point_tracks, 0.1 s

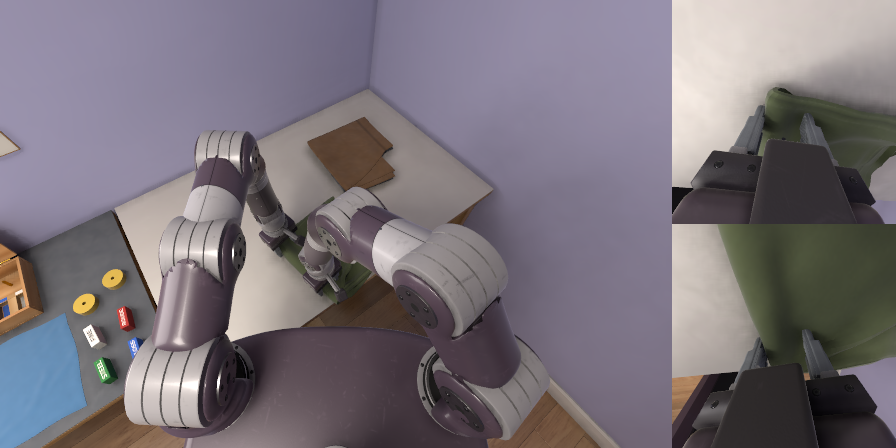R -28 171 916, 7 47 88, 70 -66 29, 51. L -154 66 982, 8 47 88, 69 -66 29, 52. Base. Head 0 58. Camera 1664, 0 -53 -85
0: (320.6, 268.2, 0.811)
1: (316.5, 291.5, 0.906)
2: (334.1, 273.8, 0.927)
10: (275.5, 226.8, 0.876)
11: (293.4, 236.8, 0.992)
12: (276.1, 252.6, 0.971)
base: (0.000, 0.000, 0.000)
head: (0.002, 1.011)

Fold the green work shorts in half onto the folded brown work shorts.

0: (321.8, 268.2, 0.814)
1: (318.4, 290.5, 0.910)
2: (334.6, 274.2, 0.929)
10: (276.5, 227.1, 0.879)
11: (293.6, 237.3, 0.995)
12: (277.8, 251.9, 0.976)
